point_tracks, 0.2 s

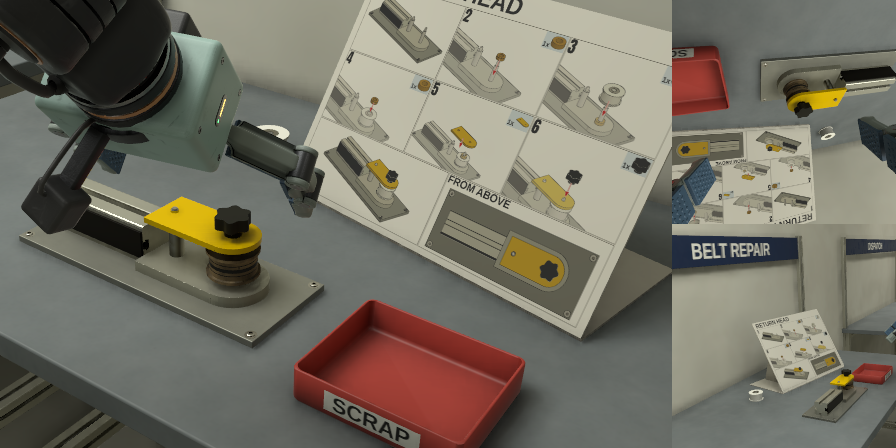R -93 -33 653, 12 28 95, -96 -22 18, 138. Camera 504, 5 -87 -49
0: (159.8, 115.1, 0.539)
1: (310.9, 201.7, 0.639)
2: (112.3, 156.5, 0.668)

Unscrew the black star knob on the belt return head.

0: (179.2, 90.7, 0.572)
1: (314.7, 191.4, 0.669)
2: (120.2, 158.6, 0.693)
